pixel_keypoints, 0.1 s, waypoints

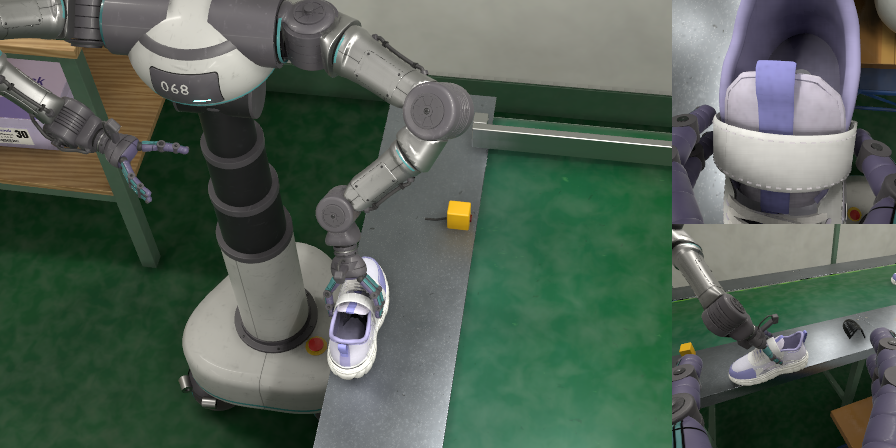R -257 -78 1662, 87 44 -21, -48 71 -51, 83, tips 0 -50 96, 8 49 97, -8 49 97. L 30 138 1770, 15 94 32, -94 4 33, 67, tips 0 40 96, 8 -40 97, -8 -38 97. Camera 1577, -9 -58 -81

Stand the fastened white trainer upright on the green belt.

R262370500 L507523500497628499539627502t500482501i500517501m500515501
